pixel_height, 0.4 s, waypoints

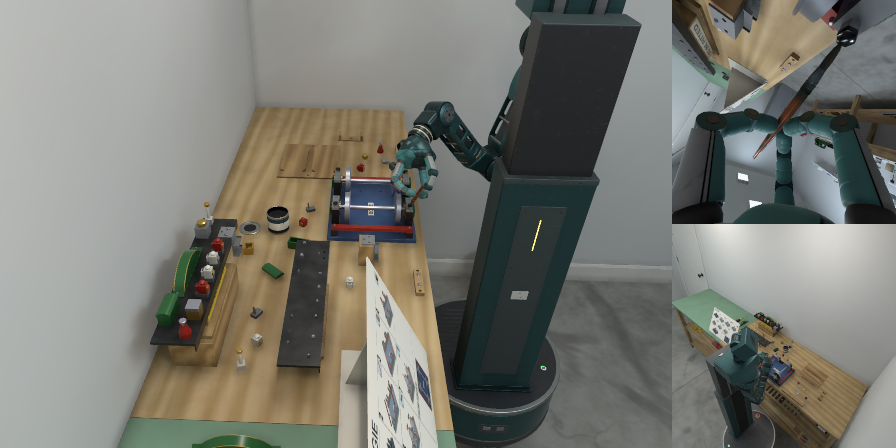R 212 697 1097, 4 57 -82, 100 0 6, 5, tips 0 -17 136, 7 4 136, -6 4 137. Base. Camera 854, 1 58 82, 100 -1 0

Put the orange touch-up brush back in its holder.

R421187172500500500495t500505498i495497496m504494495 B500500500
